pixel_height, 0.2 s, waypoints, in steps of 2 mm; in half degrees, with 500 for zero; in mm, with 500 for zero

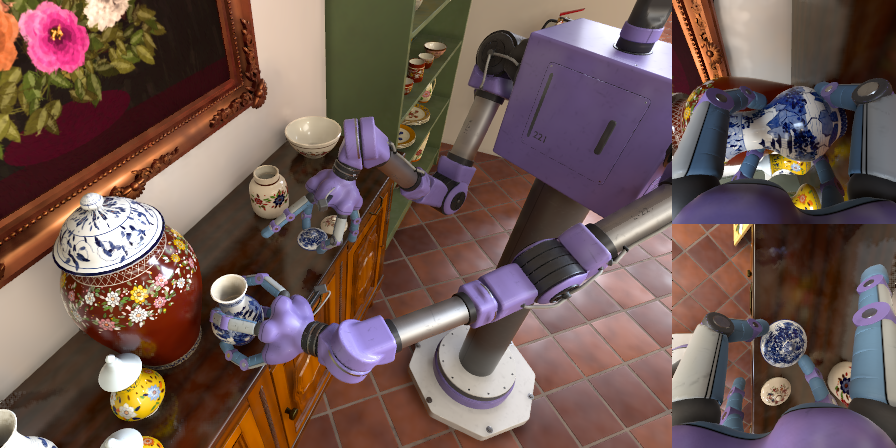R -50 693 680, -39 90 -18, -42 0 91, 67, tips 0 -42 178, 129 0 171, 2 44 179, -115 0 177. L -202 684 456, -87 22 44, 45 70 55, 93, tips 0 68 178, 46 0 178, -1 -45 178, -66 0 178. Camera 1701, 0 69 72, 100 0 0

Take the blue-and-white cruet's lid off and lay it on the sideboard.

R319240483501501499465t500514495i500500500m499479491r500500500 L233313502500500500485t500470493i460494481m508540479r546506484
